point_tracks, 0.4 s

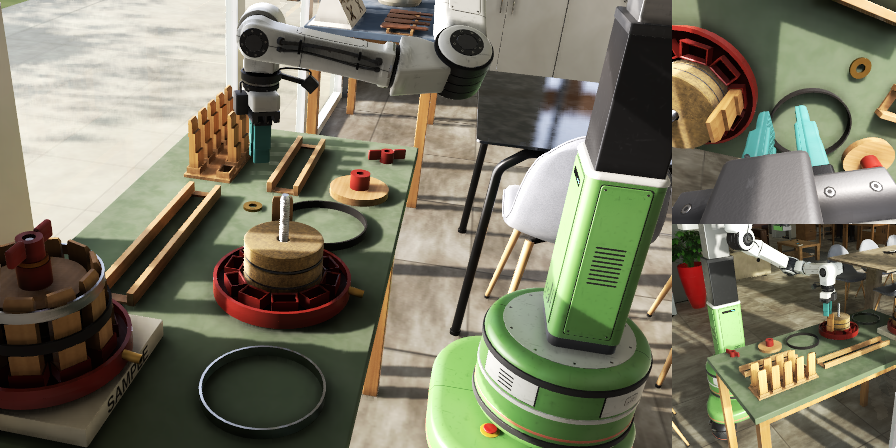R -139 -130 1307, -7 88 47, -30 -46 83, 24. Base. Camera 692, 7 -88 -47
0: (259.8, 87.5, 1.251)
1: (261.1, 156.2, 1.289)
2: (256.0, 147.0, 1.325)
base: (0.000, 0.000, 0.000)

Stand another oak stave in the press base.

0: (232.2, 68.7, 1.345)
1: (238.3, 132.8, 1.386)
2: (226.3, 125.8, 1.415)
